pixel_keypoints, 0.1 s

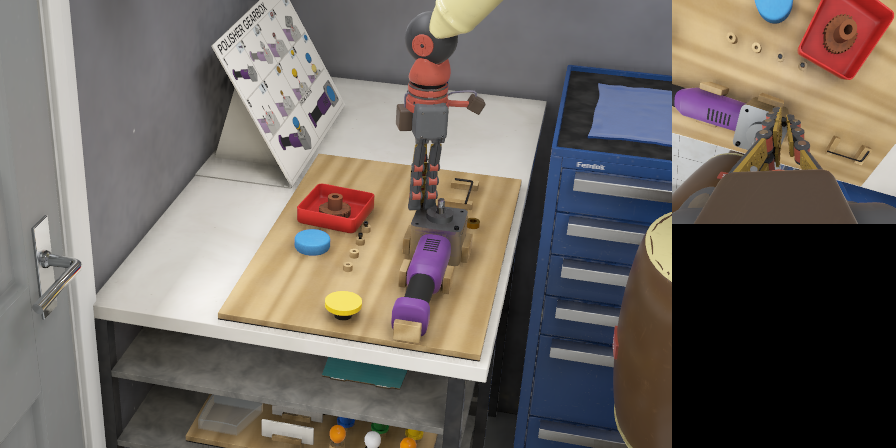R 142 -45 1873, -2 88 48, -14 -47 87, 7. Base. Camera 943, 2 -88 -48

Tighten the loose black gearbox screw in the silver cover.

R588358502582460503586453500
